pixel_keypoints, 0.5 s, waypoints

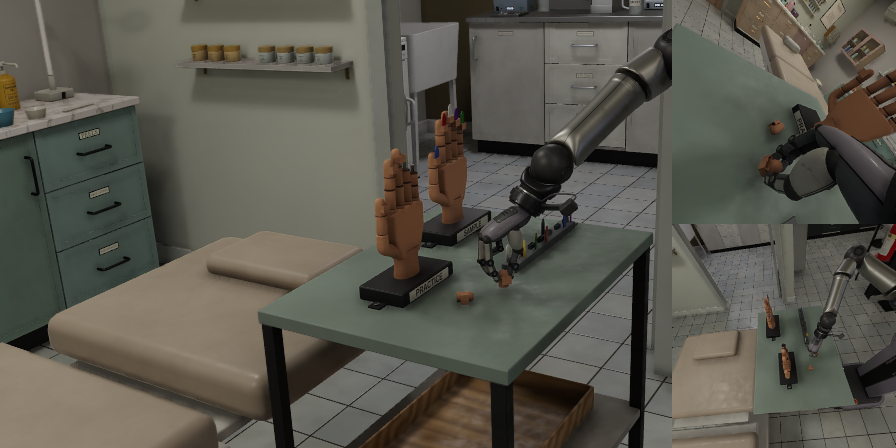R 280 84 1506, 8 96 26, -99 11 -9, 9, tips 12 24 104, 20 48 105, 6 45 105, -9 36 47. Base. Camera 1468, -8 -95 -31

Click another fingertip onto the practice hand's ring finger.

R660473530667577502655577503t501509498i498492497m499497499r500500500 B500500500
